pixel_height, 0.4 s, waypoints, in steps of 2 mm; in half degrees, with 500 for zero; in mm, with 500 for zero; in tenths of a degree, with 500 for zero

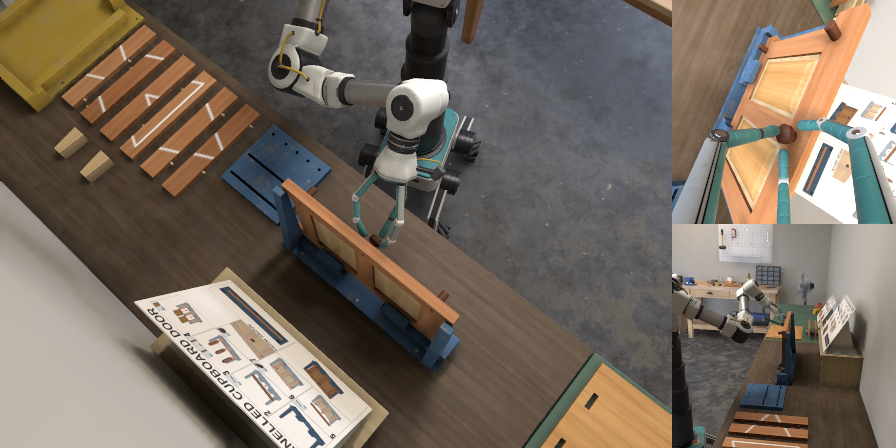R -1 1150 424, -24 78 -59, -61 -59 -53, 34, tips 0 -13 199, 25 14 199, -25 14 200. Base. Camera 2255, -7 93 36, 100 8 0

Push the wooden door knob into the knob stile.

R376236553500500500499t500500500i500500500m500500500 B500499500
